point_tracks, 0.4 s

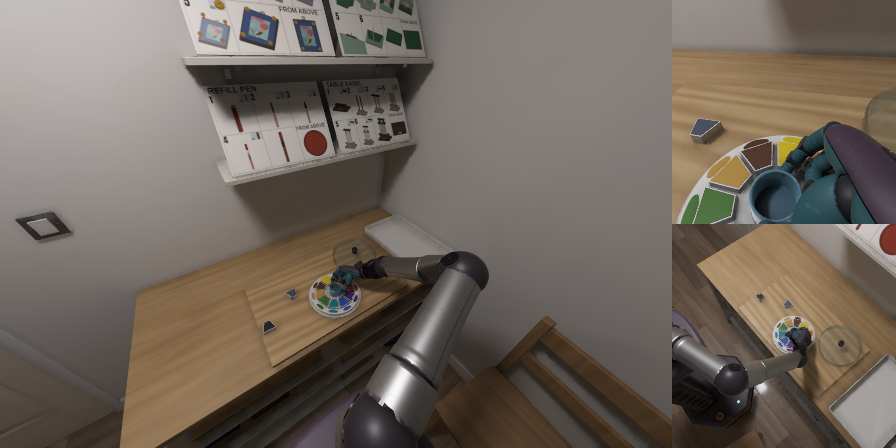R 1 265 948, -55 81 18, -51 -51 69, 30, tips 15 14 124, 15 74 125, 6 45 63, -10 42 56, -22 42 51. Base. Camera 831, 0 -81 -59
0: (351.3, 263.5, 0.926)
1: (338.3, 289.8, 0.931)
2: (332.2, 281.5, 0.966)
3: (0.015, 0.014, 0.124)
4: (0.015, 0.074, 0.125)
5: (0.006, 0.045, 0.063)
6: (-0.010, 0.042, 0.056)
7: (-0.022, 0.042, 0.051)
base: (0.000, 0.000, 0.000)

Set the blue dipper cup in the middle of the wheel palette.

0: (350.9, 263.3, 0.925)
1: (337.0, 288.4, 0.935)
2: (332.8, 282.7, 0.959)
3: (0.016, 0.034, 0.121)
4: (0.017, 0.058, 0.121)
6: (-0.011, 0.042, 0.057)
7: (-0.021, 0.041, 0.052)
